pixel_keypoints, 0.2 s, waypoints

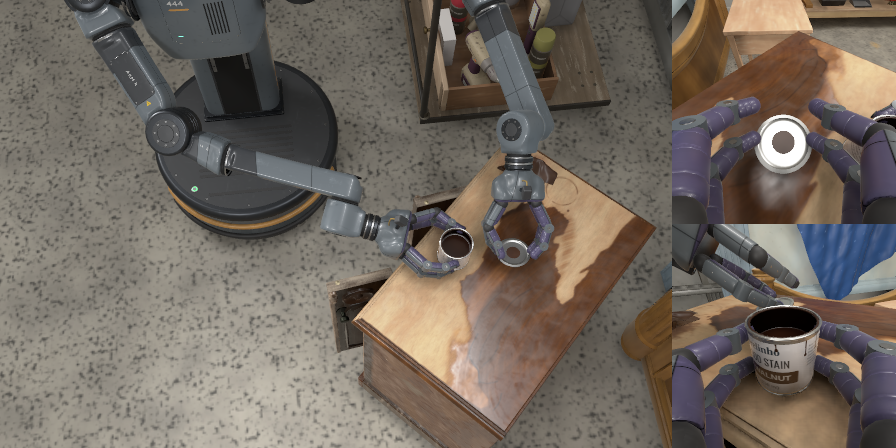R 265 57 1722, 97 26 4, -22 89 -39, 65, tips 22 -42 175, 22 43 175, -22 42 175, -22 -43 175. L 396 56 1673, 2 98 19, -100 1 4, 53, tips 22 36 176, 22 -36 176, -22 -38 176, -22 37 176. Camera 2366, -4 -40 -92

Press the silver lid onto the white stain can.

R564515500617515499612557502t500519496i500471493m500472493r500530493 L665420473646504474683503474t500500500i500500500m500507499r500494499
